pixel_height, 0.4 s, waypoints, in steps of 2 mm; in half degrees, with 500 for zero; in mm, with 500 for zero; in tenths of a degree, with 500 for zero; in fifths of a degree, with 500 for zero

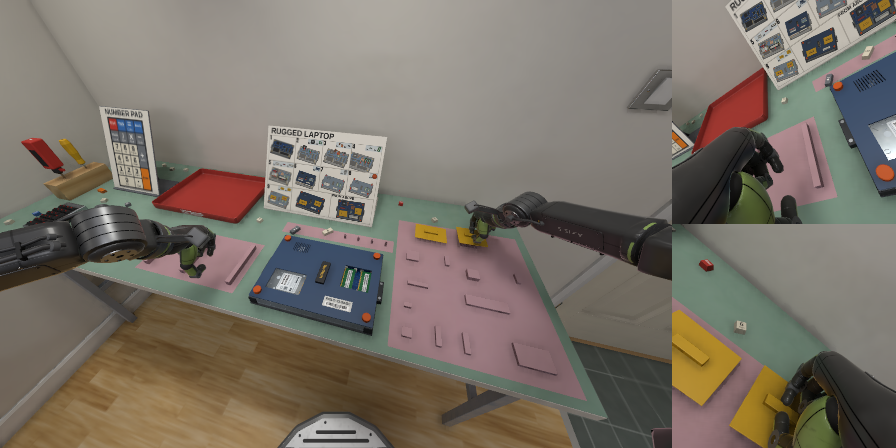R 439 515 507, -1 100 0, 23 1 97, 1, tips 18 33 107, 18 56 108, 7 43 64, -10 41 58, -22 41 52. L -299 416 324, -1 100 -1, 1 -1 -100, 15, tips 17 -25 107, 18 -68 108, 6 -44 74, -10 -40 66, -21 -39 60. Base. Head 0 42. Camera 1322, 0 67 74, 100 0 0

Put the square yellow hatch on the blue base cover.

R458236418500501500499t500502498i501493497m500501499r500501499l500501499 L206262453500500500501t500499500i500500500m500500500r500500499l500500500 B500500500
